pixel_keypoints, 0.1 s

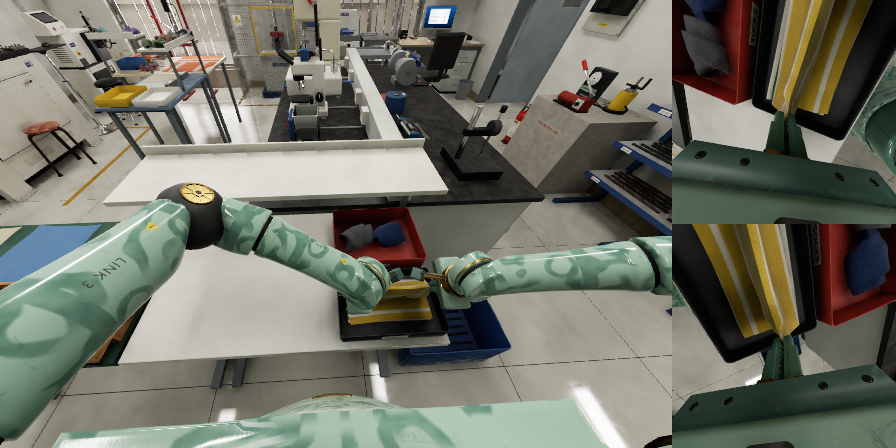R 265 169 606, 3 35 94, -5 -94 35, 3. L 47 176 597, -2 34 94, 5 94 -34, 3. Base. Head -3 48. Camera 686, 0 -67 -74

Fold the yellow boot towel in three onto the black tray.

R618591493598604495595586498 L521599494517610495516591498 B500500500 E499500
